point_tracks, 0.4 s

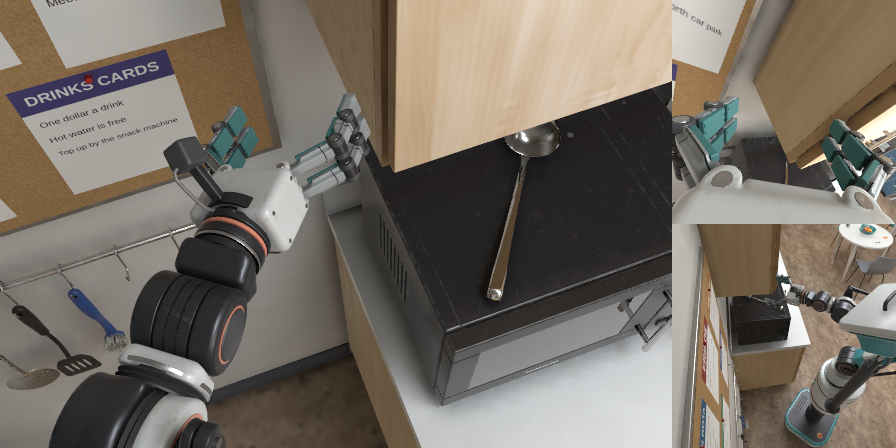R -37 -107 712, 31 -74 60, 88 -1 -47, 120. Camera 2113, -6 -49 -87
0: (252.9, 202.3, 0.640)
1: (241.5, 122.5, 0.745)
2: (360.5, 111.2, 0.679)

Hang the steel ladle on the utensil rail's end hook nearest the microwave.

0: (259.0, 222.6, 0.671)
1: (247.2, 143.3, 0.776)
2: (361.6, 134.4, 0.711)
